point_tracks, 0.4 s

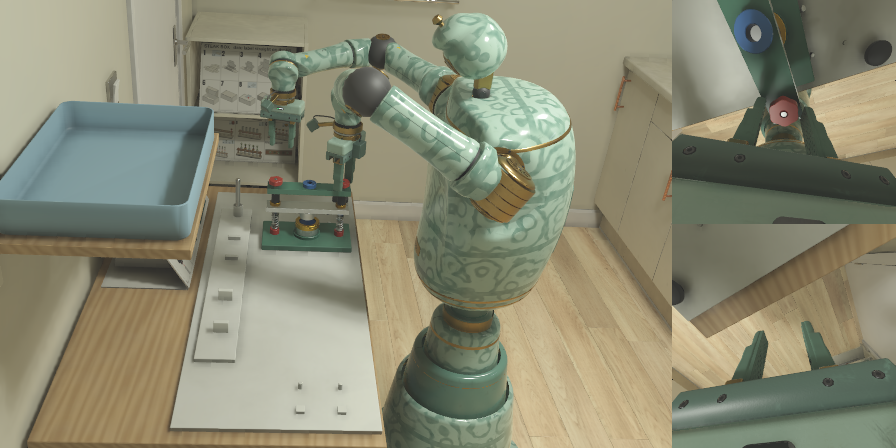R -149 -226 2029, -6 86 50, -98 -16 15, 42. L 18 -101 1768, -7 86 50, 48 -41 77, 43. Base. Camera 964, 7 -87 -50
0: (281.9, 99.6, 1.969)
1: (291.6, 142.4, 2.025)
2: (270.0, 139.2, 2.034)
10: (346.0, 134.6, 1.708)
11: (348.5, 176.2, 1.793)
12: (336.0, 185.7, 1.744)
base: (0.000, 0.000, 0.000)

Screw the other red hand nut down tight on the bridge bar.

0: (281.9, 99.6, 1.969)
1: (291.7, 142.4, 2.025)
2: (270.1, 139.2, 2.035)
10: (346.1, 134.4, 1.708)
11: (346.2, 177.4, 1.785)
12: (338.6, 184.0, 1.752)
